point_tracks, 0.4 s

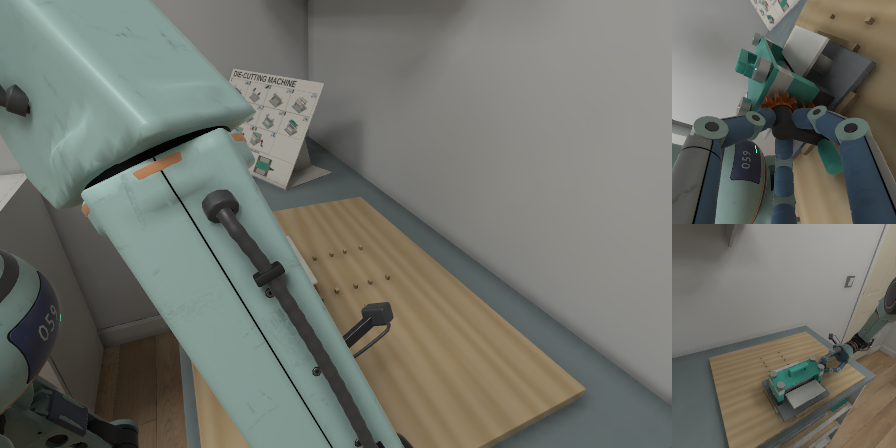R -75 112 423, -42 -26 87, 4 95 30, 18, tips 0 -18 146, 14 9 146, -15 9 146. Base. Camera 1237, 3 -87 -49
0: (307.2, 380.9, 0.318)
1: (270.9, 302.1, 0.417)
2: (273.9, 330.0, 0.429)
3: (0.000, -0.018, 0.146)
4: (0.014, 0.009, 0.146)
5: (-0.015, 0.009, 0.146)
base: (0.000, 0.000, 0.000)

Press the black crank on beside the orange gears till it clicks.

0: (309.1, 386.5, 0.313)
1: (271.3, 300.2, 0.410)
2: (275.4, 338.3, 0.426)
3: (0.000, -0.027, 0.146)
4: (0.023, 0.013, 0.146)
5: (-0.023, 0.014, 0.147)
